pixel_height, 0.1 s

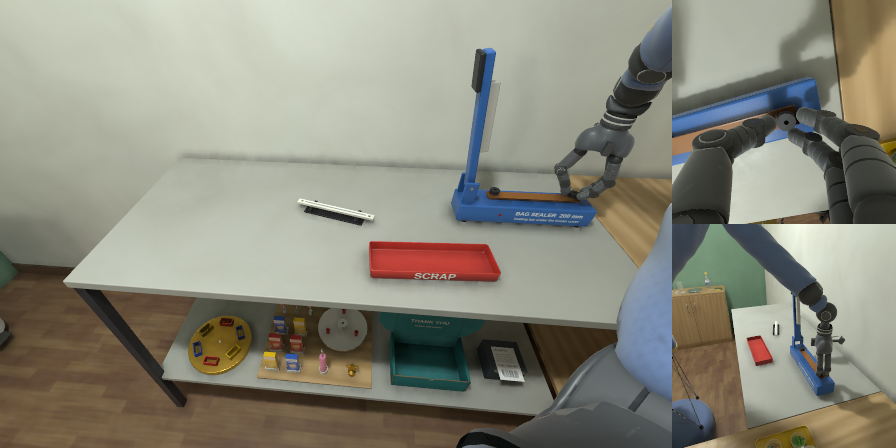R 645 485 705, -1 100 0, 91 1 -41, 19, tips 0 -21 177, 15 25 178, -15 16 179. Camera 589, 0 65 76, 100 0 0

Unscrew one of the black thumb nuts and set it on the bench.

R575188104500556499516t500493500i500504500m500514498
